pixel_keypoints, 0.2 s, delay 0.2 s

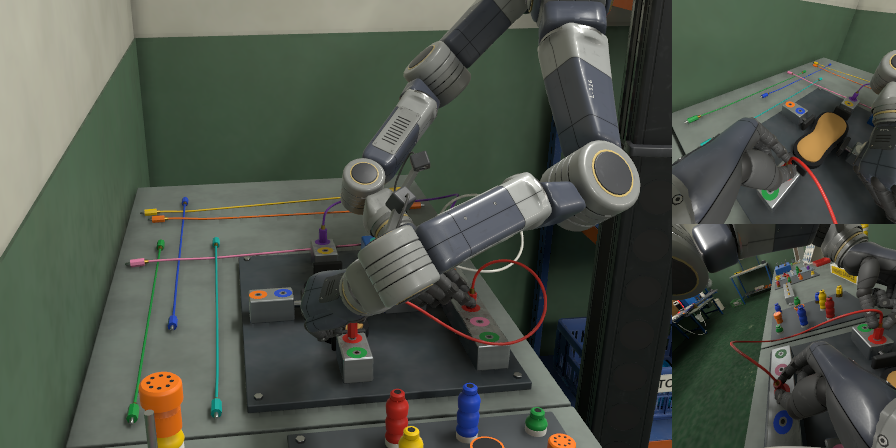R 188 104 1137, 79 61 9, -21 40 -89, 0, tips 13 38 123, 17 60 126, 7 45 62, -10 43 56, -22 42 50. L 20 122 1044, 27 49 83, 93 9 -36, 0, tips 17 -37 125, 17 -56 125, 6 -44 72, -10 -41 64, -22 -39 58. Base. Camera 593, 0 -93 -38

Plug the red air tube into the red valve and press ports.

R567536504631605507630618503t504529486i505467483m500500500r500500500l500500500 L488587504522646503508643504t499497499i499501500m500500500r500500500l500500500 B500500500
